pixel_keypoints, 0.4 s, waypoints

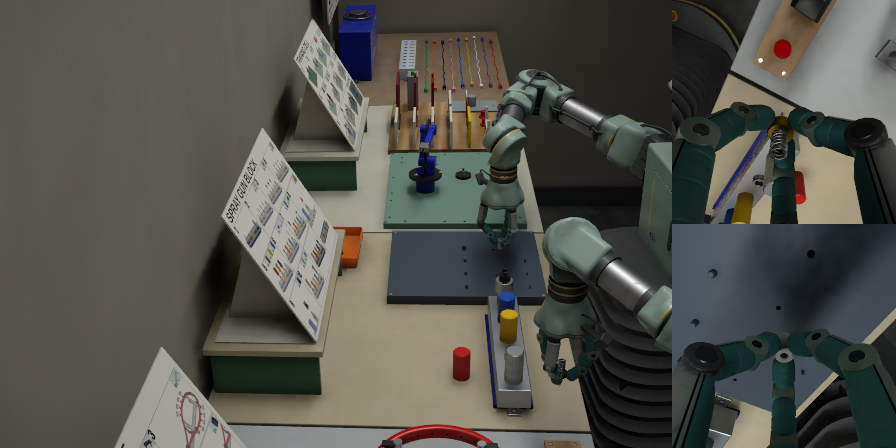R 373 33 2025, 5 89 46, 99 0 -10, 8, tips 0 -12 146, 10 5 146, -12 6 146. L 364 241 1452, 4 89 46, -58 40 -71, 15, tips 0 13 146, 14 -8 146, -15 -8 146. Base. Camera 1037, -5 -89 -46

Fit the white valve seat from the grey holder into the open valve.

R668436432661513433671513434t500508496i489495494m510494494 L727627500719724503724715496t499493497i489507494m510506495 B500500500
